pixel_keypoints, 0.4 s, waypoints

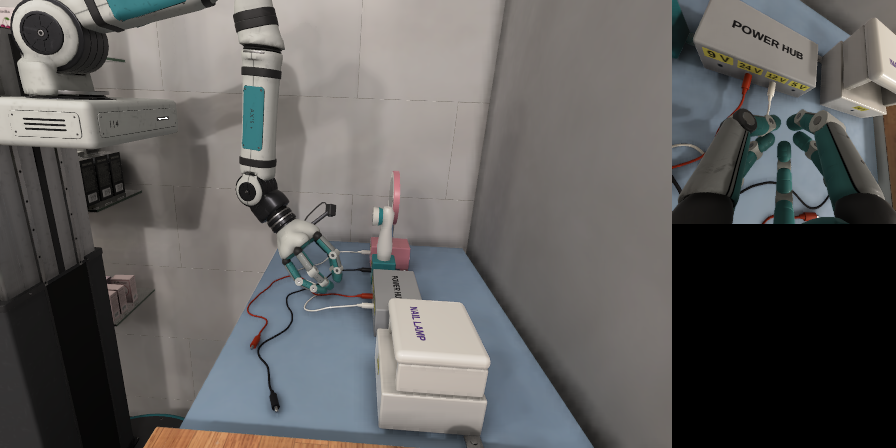R -14 121 816, 62 79 -2, -58 44 -69, 24, tips 0 -20 147, 19 -6 147, 12 16 147, -11 16 147, -19 -6 147. Base. Camera 467, 4 -95 -32

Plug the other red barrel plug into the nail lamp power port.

R449512517481580478460593491t500500500i500500500m500500500r500500500l500500500 B500500500
